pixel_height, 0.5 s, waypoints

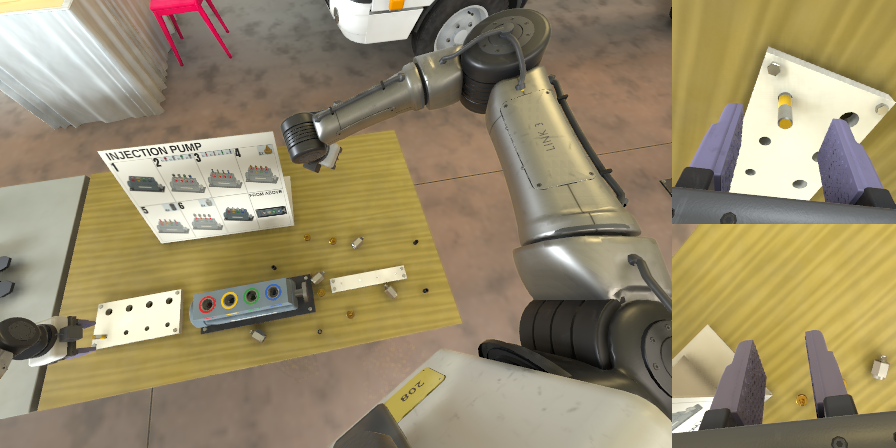R -26 523 403, 20 87 44, 91 0 -42, 33. L -668 714 -37, 0 100 -1, -37 0 93, 57. Base. Camera 790, 0 93 38, 100 0 0

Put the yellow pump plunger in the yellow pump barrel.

R325156267 L092336053501500500443 B499500500
